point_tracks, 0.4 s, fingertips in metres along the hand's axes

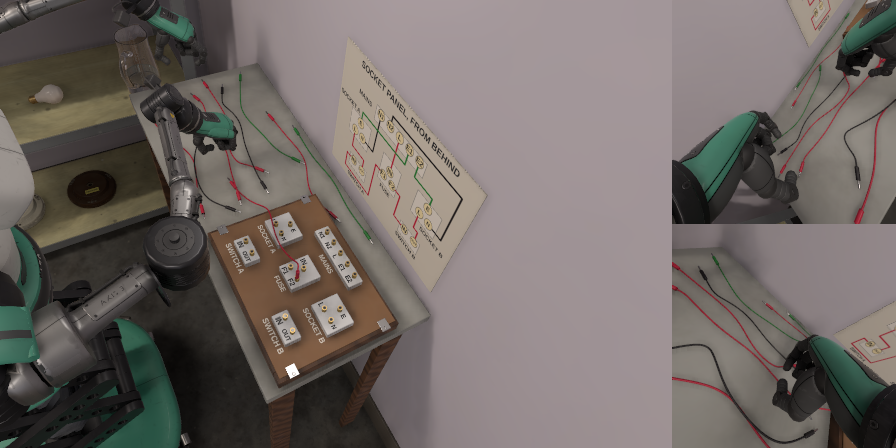R -277 -175 1114, -10 57 82, 80 -43 40, 5, tips 18 32 106, 18 62 108, 6 43 74, -10 40 66, -22 40 59. L -373 -389 1158, -11 57 81, -99 -1 -13, 37, tips 15 -11 112, 15 -82 113, 6 -44 74, -10 -40 66, -21 -39 60. Base. Camera 900, 10 -57 -82
0: (211.4, 109.5, 1.016)
1: (212.2, 150.5, 1.109)
2: (221.9, 146.5, 1.120)
3 thumb: (0.018, 0.032, 0.106)
4 index: (0.018, 0.062, 0.108)
5 middle: (0.006, 0.043, 0.074)
6 ring: (-0.010, 0.040, 0.066)
7 little: (-0.022, 0.040, 0.059)
10: (173.7, 18.0, 1.060)
11: (169.9, 62.8, 1.154)
12: (194.0, 63.9, 1.161)
13 thumb: (0.015, -0.011, 0.112)
14 index: (0.015, -0.082, 0.113)
15 middle: (0.006, -0.044, 0.074)
16 ring: (-0.010, -0.040, 0.066)
17 little: (-0.021, -0.039, 0.060)
base: (0.000, 0.000, 0.000)

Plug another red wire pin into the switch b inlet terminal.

0: (214.8, 126.1, 1.020)
1: (219.4, 172.6, 1.098)
2: (229.7, 169.1, 1.107)
3 thumb: (0.017, 0.033, 0.106)
5 middle: (0.006, 0.044, 0.074)
6 ring: (-0.010, 0.041, 0.066)
7 little: (-0.021, 0.040, 0.059)
10: (173.7, 18.1, 1.060)
11: (169.9, 62.8, 1.154)
12: (194.1, 64.0, 1.161)
15 middle: (0.006, -0.044, 0.075)
16 ring: (-0.010, -0.041, 0.067)
17 little: (-0.021, -0.039, 0.059)
